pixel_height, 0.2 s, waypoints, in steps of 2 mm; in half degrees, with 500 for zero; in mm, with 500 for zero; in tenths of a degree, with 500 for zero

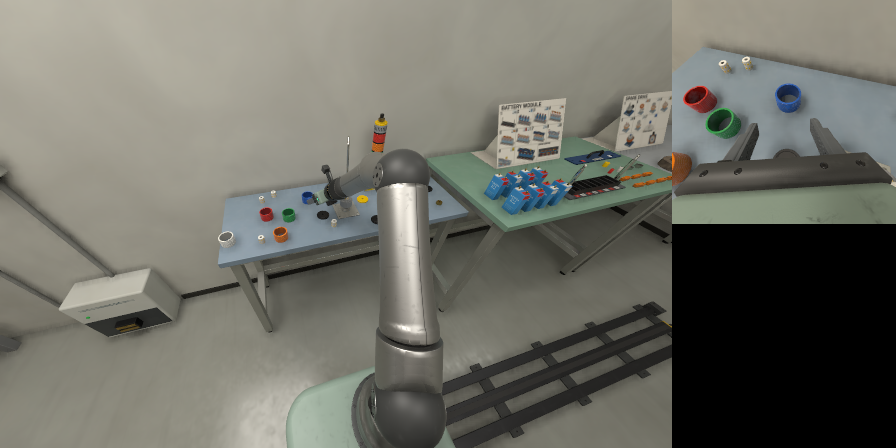R -79 579 765, -50 65 57, 76 1 65, 73. Base. Camera 1395, 0 69 72, 100 0 0

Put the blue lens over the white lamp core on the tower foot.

R309191403501500500500
